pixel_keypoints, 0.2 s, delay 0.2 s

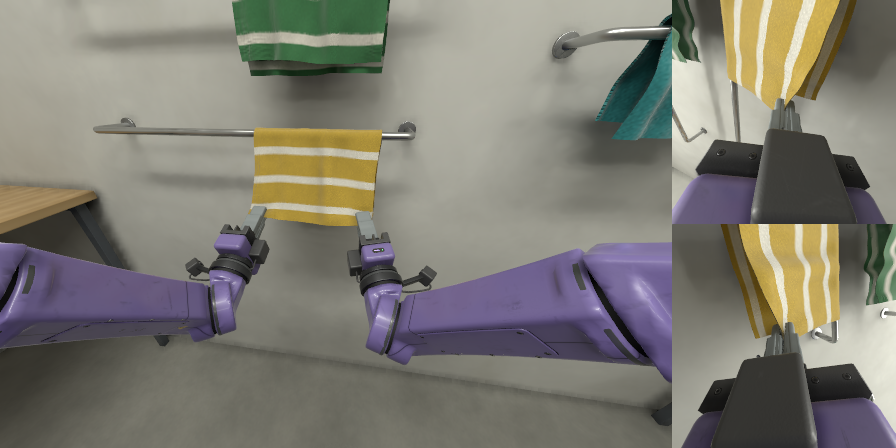R 55 -8 457, -12 -75 65, -5 -65 -76, 6. L -166 -23 485, 13 -75 65, 5 66 75, 2. Base. Head 0 30. Camera 1072, 0 -87 -50

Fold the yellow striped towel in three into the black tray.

R541564409525499452525487467 L387545415420490464416474460 B500500500
